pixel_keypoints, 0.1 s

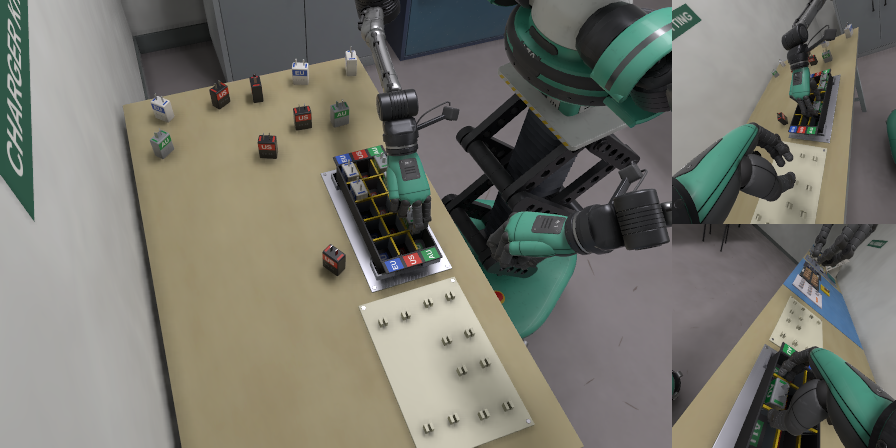R 150 -22 1118, 0 59 81, 24 78 -57, 49, tips 15 15 125, 24 79 126, 6 79 126, -10 40 60, -22 40 54. L 283 54 888, -4 58 82, 88 40 -24, 13, tips 15 -33 124, 24 -61 126, 6 -61 125, -10 -41 66, -22 -39 60. Base. Camera 1751, 0 -59 -80

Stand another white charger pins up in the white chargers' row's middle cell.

R582407478570451479581488481t500502500i500498500m500498500r500500504l501499505 L703483500688557499666542501m500500500r500500500l500500500
